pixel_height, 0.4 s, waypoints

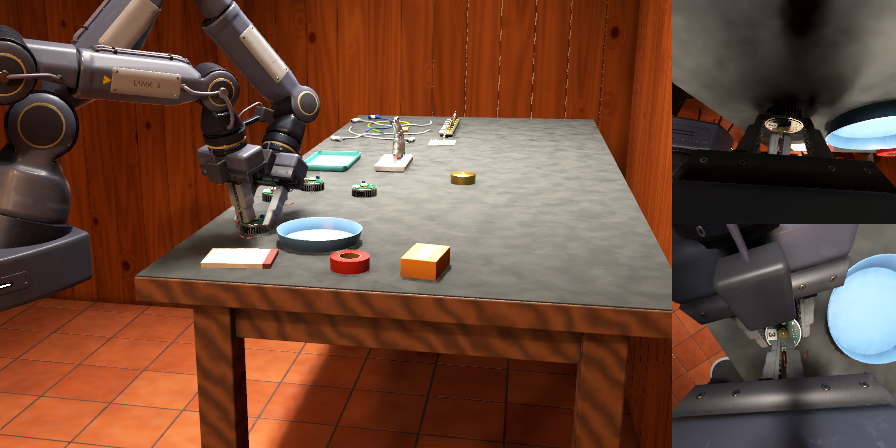R -156 349 1353, 17 96 21, 78 0 -63, 6. L -142 364 1370, -30 79 -54, 87 0 -49, 49. Camera 384, 0 26 96, 100 1 0

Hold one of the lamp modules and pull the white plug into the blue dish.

R244208043500500500495 L254222014500500500490
